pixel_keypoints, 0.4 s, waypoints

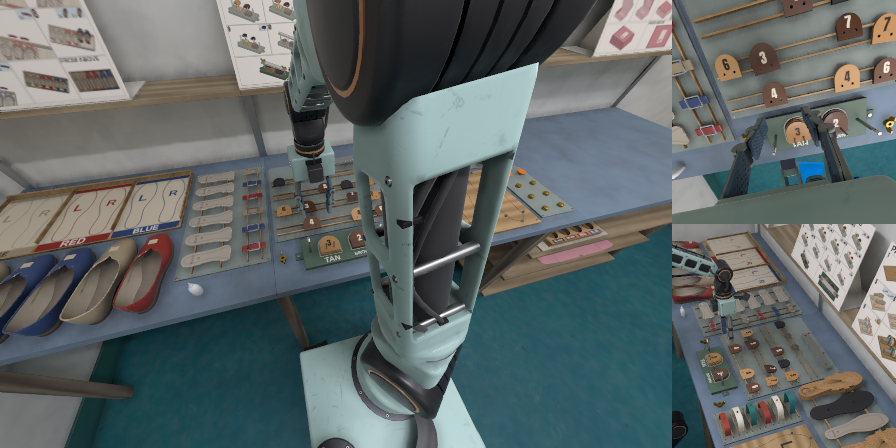R -55 -44 622, 1 65 76, 96 -22 18, 61. Base. Camera 553, 0 -64 -77

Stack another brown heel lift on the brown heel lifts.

R467420636459471619483462618
